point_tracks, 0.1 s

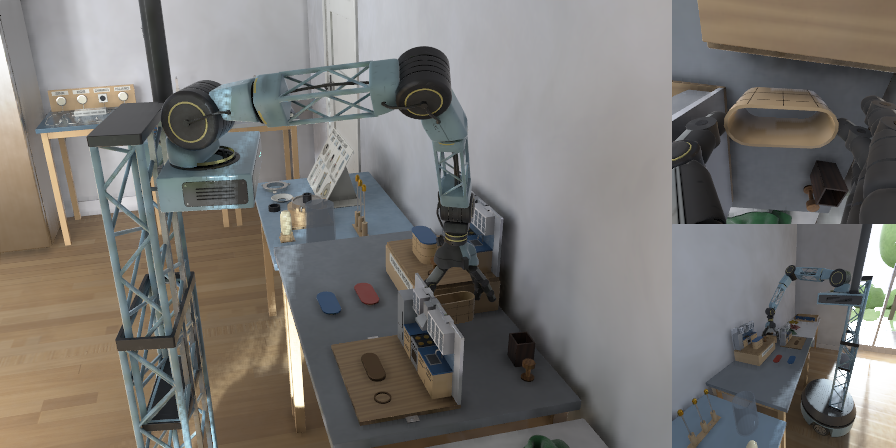R 332 207 1842, 4 91 40, 96 -15 24, 123, tips 0 -76 176, 30 95 177, 0 70 178, -30 101 174. Base. Camera 1046, -3 -92 -40
0: (454.4, 258.7, 1.794)
1: (429.6, 301.2, 1.825)
2: (476.1, 292.3, 1.859)
3: (0.000, -0.076, 0.176)
4: (0.030, 0.095, 0.177)
5: (0.000, 0.070, 0.178)
6: (-0.030, 0.101, 0.174)
base: (0.000, 0.000, 0.000)

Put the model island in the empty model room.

0: (454.6, 256.1, 1.791)
1: (432.2, 298.3, 1.824)
2: (473.9, 290.4, 1.854)
3: (0.000, -0.065, 0.177)
5: (0.000, 0.053, 0.179)
